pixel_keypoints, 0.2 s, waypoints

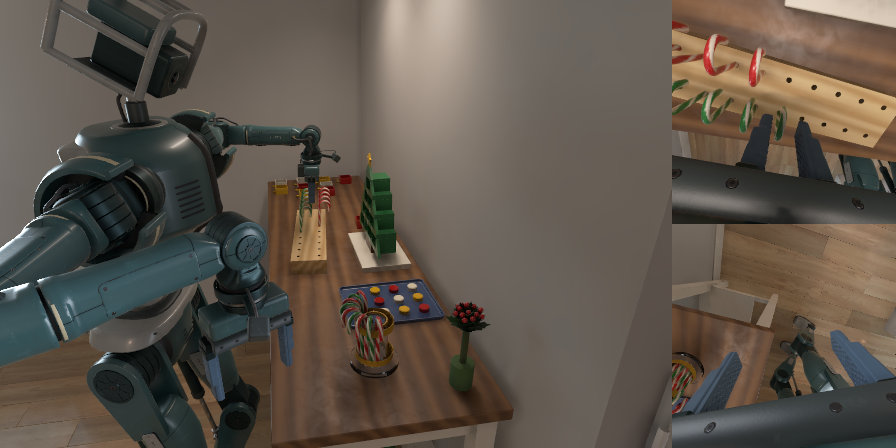R -117 211 619, 3 92 40, -80 26 -54, 96. L -82 -89 1466, -2 91 41, 8 41 -91, 26. Base. Camera 679, -3 -92 -40

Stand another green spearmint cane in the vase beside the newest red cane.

R408613500452693500379747500 L475410501475465501475458501 B500500500
